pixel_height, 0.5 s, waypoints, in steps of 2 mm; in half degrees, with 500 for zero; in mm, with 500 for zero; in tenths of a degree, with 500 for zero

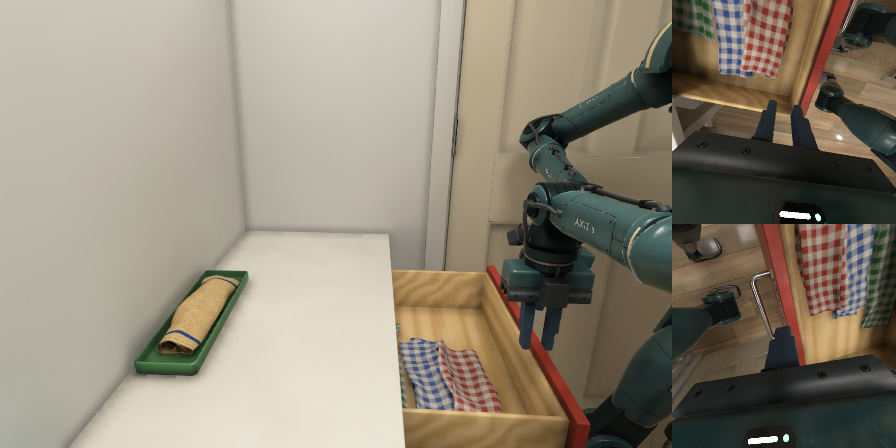R 382 416 763, -19 98 3, -98 -19 9, 0. L 296 379 581, 0 100 0, 100 0 -9, 21. Base. Camera 1208, 0 32 95, 100 0 0

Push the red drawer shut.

R538323373500500507504 B500500500
